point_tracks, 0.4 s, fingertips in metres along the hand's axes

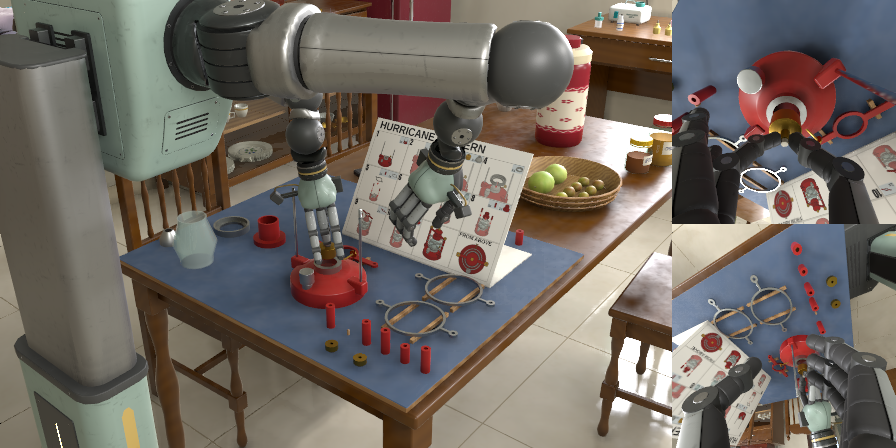R 154 2 1330, -15 69 71, -88 23 -42, 49, tips 0 -34 145, 23 32 147, 0 33 146, -23 33 147. L -20 30 1580, 18 89 43, -7 -42 90, 5, tips 0 13 144, 23 -85 142, 0 -10 145, -23 -78 145. Base. Camera 863, -3 -90 -44
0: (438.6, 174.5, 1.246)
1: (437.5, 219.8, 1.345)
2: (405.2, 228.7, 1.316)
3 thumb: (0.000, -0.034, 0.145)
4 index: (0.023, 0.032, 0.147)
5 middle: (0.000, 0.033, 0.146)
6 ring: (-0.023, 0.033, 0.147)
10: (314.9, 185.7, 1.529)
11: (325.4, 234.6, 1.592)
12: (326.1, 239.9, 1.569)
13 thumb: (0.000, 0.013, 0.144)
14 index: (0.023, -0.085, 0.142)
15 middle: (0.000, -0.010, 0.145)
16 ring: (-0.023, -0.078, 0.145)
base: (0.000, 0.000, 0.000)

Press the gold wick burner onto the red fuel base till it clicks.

0: (438.5, 174.4, 1.245)
1: (437.5, 219.8, 1.345)
2: (405.1, 228.7, 1.316)
3 thumb: (0.000, -0.035, 0.144)
4 index: (0.023, 0.033, 0.146)
5 middle: (0.000, 0.034, 0.146)
10: (315.1, 190.8, 1.534)
11: (325.7, 239.9, 1.595)
12: (326.2, 244.1, 1.577)
13 thumb: (0.000, 0.002, 0.139)
14 index: (0.023, -0.085, 0.143)
15 middle: (0.000, 0.006, 0.137)
